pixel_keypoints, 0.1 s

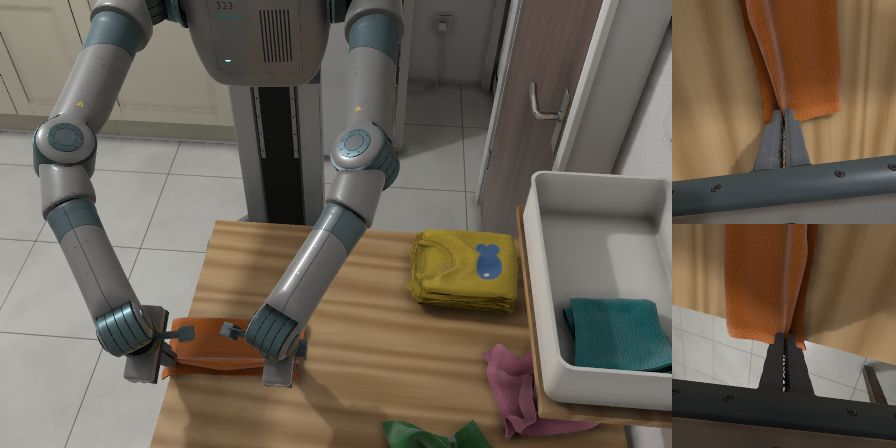R -324 262 1332, 5 37 93, -8 93 -36, 3. L -90 268 1325, 3 37 93, 8 -93 37, 4. Base. Camera 1184, -1 -68 -74

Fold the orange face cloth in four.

R315682501333694500332706502 L446688501453698500453713502 B500500500
